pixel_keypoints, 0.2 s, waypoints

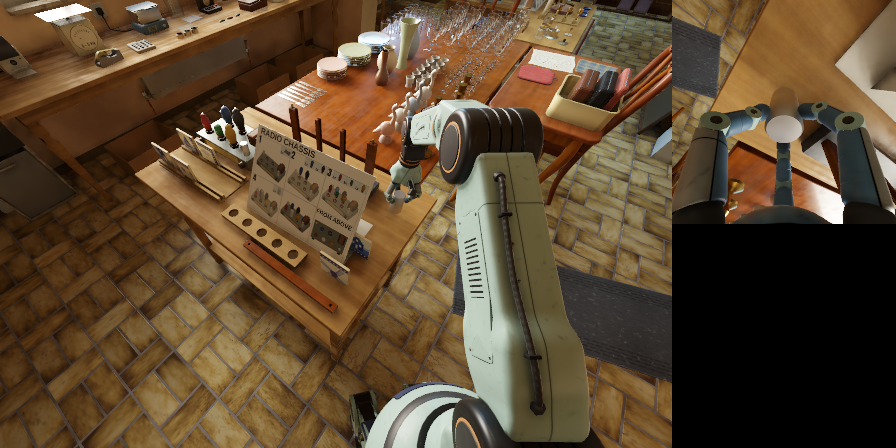R 210 -91 901, 0 58 81, -88 -39 28, 37, tips 0 -26 146, 23 13 146, -24 13 146. Base. Camera 769, 0 -59 -81

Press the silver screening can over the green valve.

R572399449571446457558439453t500516494i479489489m521489490
